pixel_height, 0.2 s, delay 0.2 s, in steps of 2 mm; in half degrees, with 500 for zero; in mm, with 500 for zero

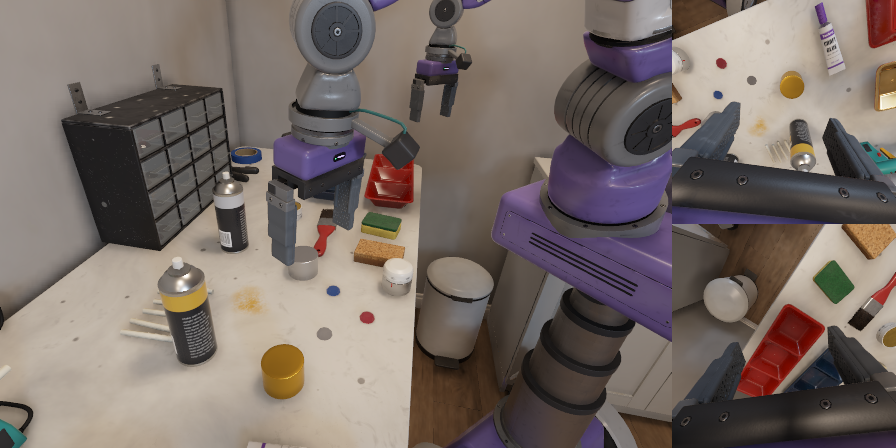R 242 237 949, 0 100 0, -84 0 -54, 94. L -18 243 389, -6 100 5, -65 0 -76, 94. Camera 1267, 2 51 86, 100 -3 0

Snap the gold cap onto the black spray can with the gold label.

R430113515 L306273480504470507500
